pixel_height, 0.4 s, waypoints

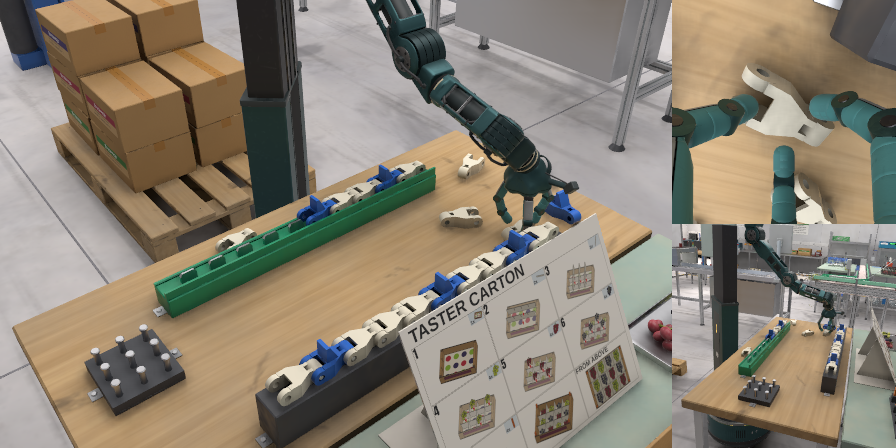R 368 881 1186, 4 100 2, -91 4 -40, 46, tips 0 -31 152, 27 16 152, -27 16 152. Base. Camera 921, -2 59 81, 100 4 0

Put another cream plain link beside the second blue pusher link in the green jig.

R521224032500500500501t500500500i500500500m500500500 B500500500
